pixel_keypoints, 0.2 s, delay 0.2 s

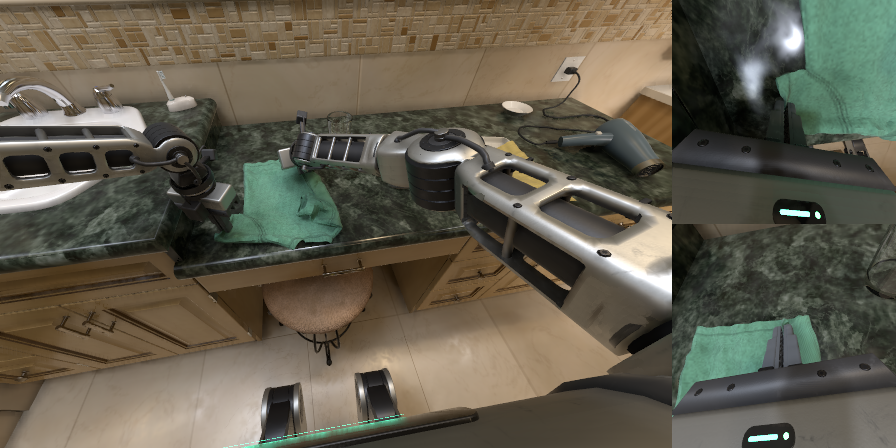R -119 -192 687, -30 -17 94, 92 -30 24, 2. L -254 4 529, 1 59 81, 98 16 -14, 3. Base. Head -8 50. Camera 429, 0 -64 -77

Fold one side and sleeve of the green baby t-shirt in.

R465397502453404500464401504 L363446500392503501385500499 B500500500 E500501
